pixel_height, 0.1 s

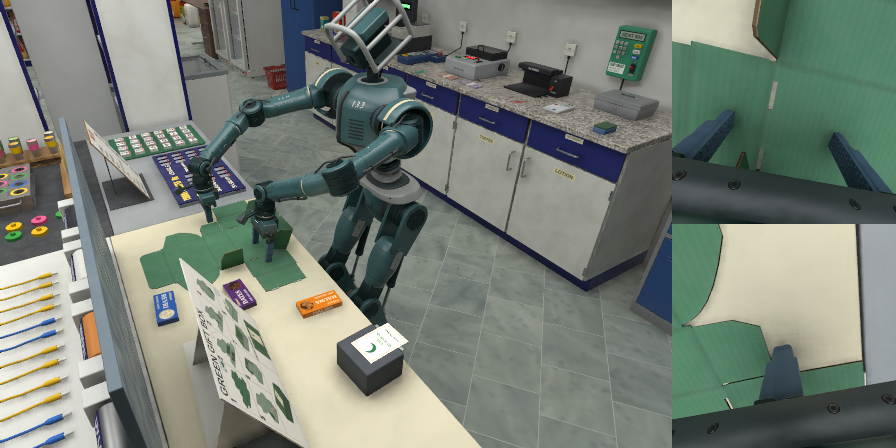R -474 894 1439, 0 100 1, -47 0 88, 0. L -255 890 1240, -15 99 -8, -48 0 88, 108. Base. Camera 906, -1 54 84, 100 1 0

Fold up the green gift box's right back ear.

R208219007500500500501 L261252002499500499501 B500500500
